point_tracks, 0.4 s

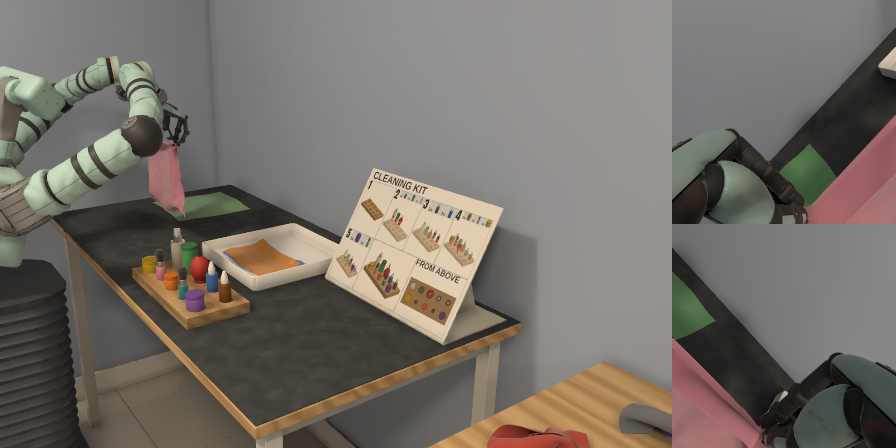R -434 -224 1807, 0 95 31, 81 -18 55, 0, tips 11 32 104, 19 38 104, 3 41 105. L -543 -273 1951, 0 95 32, -81 18 -56, 0, tips 11 -29 104, 15 -38 104, 4 -39 104. Base. Camera 1461, 0 -95 -32
0: (172.0, 95.9, 1.770)
1: (171.7, 141.0, 1.801)
2: (178.7, 140.2, 1.812)
3: (0.011, 0.032, 0.104)
4: (0.019, 0.038, 0.104)
5: (0.003, 0.041, 0.105)
10: (146.4, 88.4, 1.913)
11: (146.6, 130.2, 1.945)
12: (153.1, 129.5, 1.957)
13: (0.011, -0.029, 0.104)
14: (0.015, -0.038, 0.104)
15: (0.004, -0.039, 0.104)
base: (0.000, 0.000, 0.000)

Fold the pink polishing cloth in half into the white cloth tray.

0: (172.0, 95.9, 1.770)
1: (171.8, 141.0, 1.801)
2: (178.7, 140.2, 1.812)
3: (0.014, 0.044, 0.100)
4: (0.016, 0.030, 0.101)
5: (0.004, 0.037, 0.103)
10: (146.4, 88.4, 1.913)
11: (146.6, 130.2, 1.946)
12: (153.1, 129.5, 1.957)
13: (0.014, -0.044, 0.100)
14: (0.017, -0.029, 0.100)
15: (0.004, -0.037, 0.103)
